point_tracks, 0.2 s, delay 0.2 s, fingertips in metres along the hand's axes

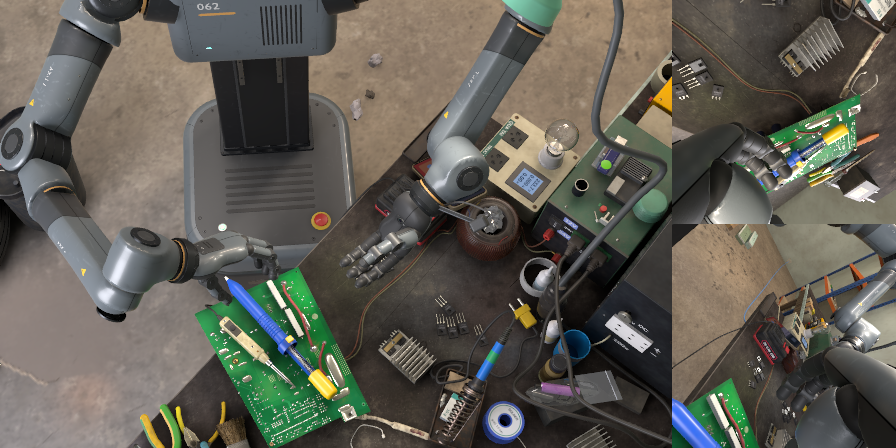R -146 89 1450, 34 61 71, 72 -66 22, 59, tips 16 9 124, 27 85 125, 6 84 124, -16 84 121. L 43 70 1453, -75 54 -38, 16 -41 -90, 53, tips 17 -12 123, 27 -81 124, 6 -81 124, -16 -81 121. Camera 1545, 2 -42 -91
0: (208.8, 233.2, 1.365)
1: (223.6, 296.5, 1.441)
2: (260.7, 262.7, 1.459)
3 thumb: (0.016, 0.009, 0.124)
4 index: (0.027, 0.085, 0.125)
5 middle: (0.006, 0.084, 0.124)
6 ring: (-0.016, 0.084, 0.121)
10: (417.3, 226.5, 1.499)
11: (366.9, 258.9, 1.421)
12: (358.1, 275.7, 1.486)
13 thumb: (0.017, -0.012, 0.123)
14 index: (0.027, -0.081, 0.124)
15 middle: (0.006, -0.081, 0.124)
16 ring: (-0.016, -0.081, 0.121)

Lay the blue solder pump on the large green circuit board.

0: (204.5, 227.1, 1.349)
1: (219.4, 291.5, 1.426)
2: (257.6, 256.9, 1.444)
3 thumb: (0.017, 0.008, 0.124)
4 index: (0.027, 0.085, 0.124)
5 middle: (0.006, 0.085, 0.124)
6 ring: (-0.016, 0.085, 0.121)
10: (417.2, 226.4, 1.499)
11: (366.9, 258.9, 1.421)
12: (358.1, 275.6, 1.486)
